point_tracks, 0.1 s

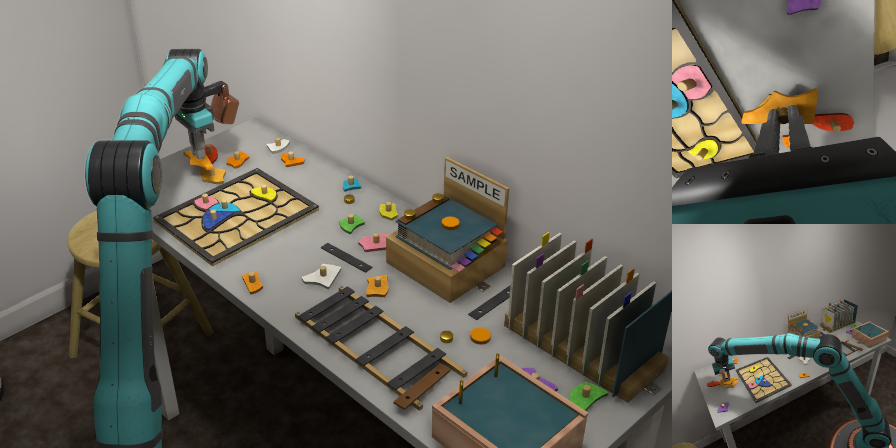R -334 -176 2229, 4 81 58, -59 -45 67, 13. Base. Camera 1212, -4 -81 -58
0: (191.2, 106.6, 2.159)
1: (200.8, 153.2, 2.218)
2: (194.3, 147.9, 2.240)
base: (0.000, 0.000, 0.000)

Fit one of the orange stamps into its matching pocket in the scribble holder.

0: (224.1, 109.2, 2.131)
1: (232.2, 155.0, 2.195)
2: (226.7, 152.2, 2.207)
